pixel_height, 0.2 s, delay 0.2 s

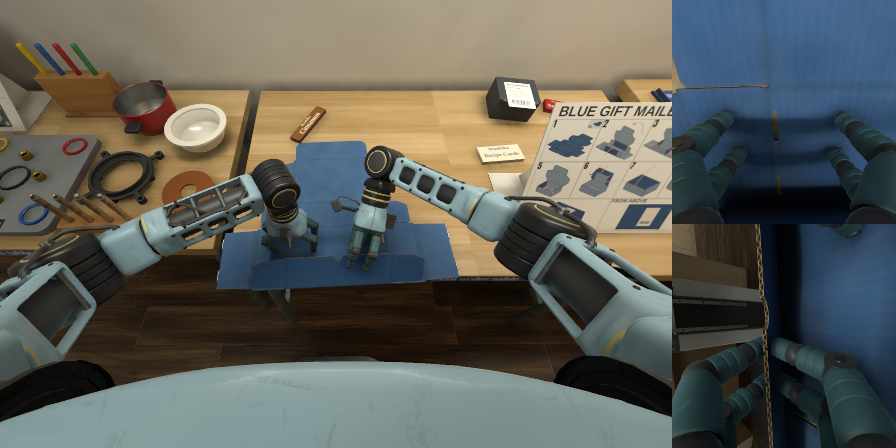R 48 598 241, -24 66 -71, 0 74 68, 0, tips 18 -17 128, 19 -5 125, -19 -2 126, -19 -14 129. L -105 616 300, 0 100 -1, 100 0 1, 86, tips 18 51 131, 19 -51 132, -19 -43 131, -19 49 131. Base. Head 0 60. Camera 633, 0 87 49, 100 0 0

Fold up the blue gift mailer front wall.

R358274050558493504500t500520490i500478482m500474478r500534478 L291243009500501499499t500500500i500501500m500494500r500500500 B500500500
